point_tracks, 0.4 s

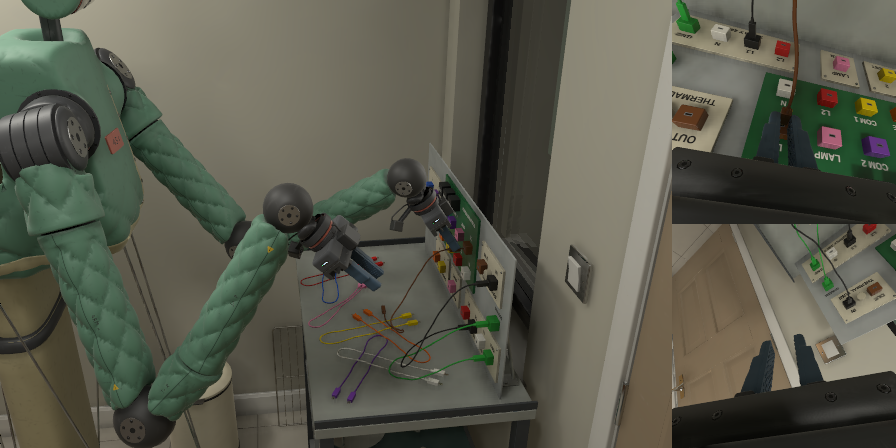R 71 98 1208, 74 60 29, 19 -61 77, 24. L 277 46 1556, 57 72 41, -10 -43 90, 10. Base. Camera 983, -2 -90 -44
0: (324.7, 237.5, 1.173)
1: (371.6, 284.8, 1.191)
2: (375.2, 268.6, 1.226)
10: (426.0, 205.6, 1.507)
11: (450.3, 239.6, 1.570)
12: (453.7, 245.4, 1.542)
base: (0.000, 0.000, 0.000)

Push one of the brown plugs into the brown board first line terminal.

0: (324.1, 237.2, 1.173)
1: (371.0, 284.6, 1.191)
2: (374.6, 268.4, 1.225)
10: (428.9, 205.7, 1.508)
11: (454.0, 240.5, 1.566)
12: (456.3, 244.3, 1.548)
